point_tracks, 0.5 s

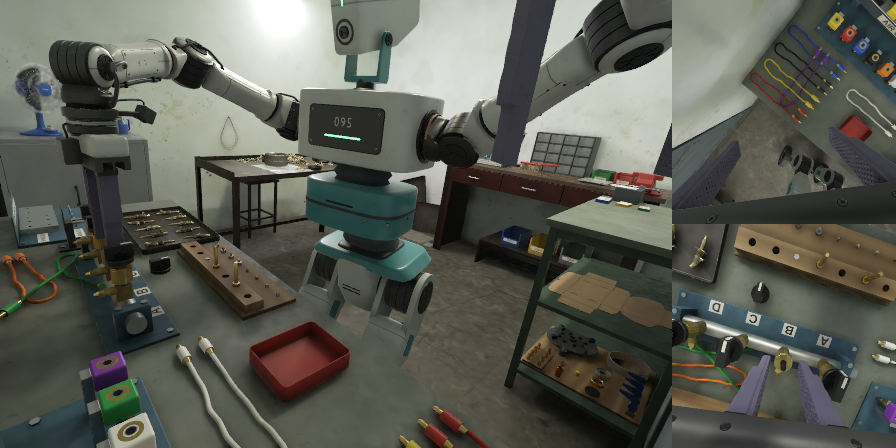R -378 18 573, -8 94 32, 77 26 -58, 40. L 205 -55 275, -8 95 31, -100 -7 -2, 128. Base. Camera 1195, 8 -94 -32
0: (97.1, 161.9, 0.535)
1: (101.0, 229.2, 0.591)
2: (114.9, 239.3, 0.556)
10: (645.1, -20.8, 0.237)
11: (499.9, 147.5, 0.273)
12: (681.1, 161.8, 0.277)
base: (0.000, 0.000, 0.000)

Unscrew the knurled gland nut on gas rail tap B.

0: (99.7, 182.3, 0.544)
1: (109.7, 249.6, 0.591)
2: (109.7, 254.2, 0.575)
10: (645.1, -21.0, 0.237)
11: (499.9, 147.3, 0.274)
12: (681.1, 161.5, 0.277)
